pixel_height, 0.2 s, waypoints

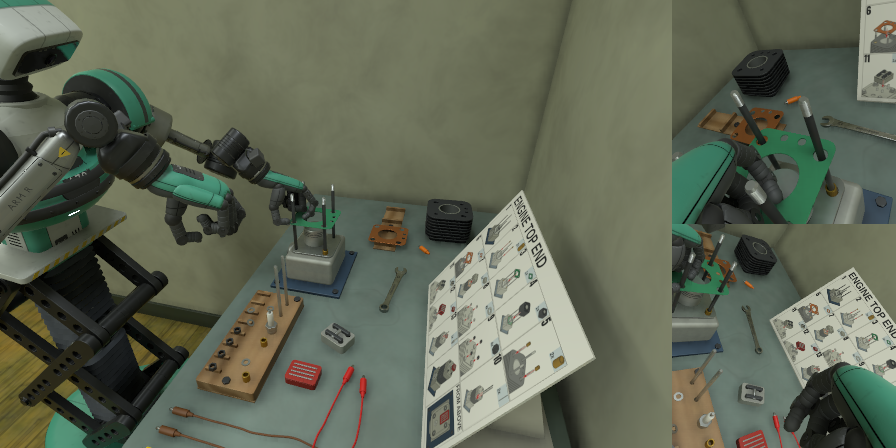R -190 307 491, 0 100 -1, 91 1 42, 11, tips 18 28 107, 17 65 108, 6 43 75, -10 40 66, -22 39 60. L -94 435 769, 16 95 -26, -86 1 -51, 18, tips 16 -23 106, 18 -69 108, 6 -44 66, -10 -42 59, -22 -41 53. Base. Camera 582, -1 49 87, 100 1 0

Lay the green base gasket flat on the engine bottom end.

R211241275500500500501t500500500i500500500m500500500r500500500l500500500 L296226141500499499497t500498499i501504498m500499500r500500500l500500500 B500500500
